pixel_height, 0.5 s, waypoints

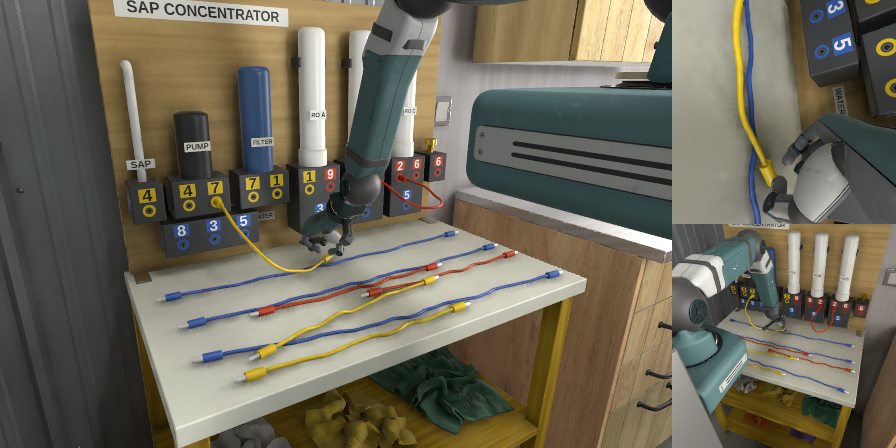R -20 387 944, 20 88 43, -91 0 41, 8, tips 17 31 106, 18 64 108, 7 44 74. Camera 404, 0 32 95, 100 -1 0

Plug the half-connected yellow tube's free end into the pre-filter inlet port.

R319258001499500500501t500500501i499500501m500500499
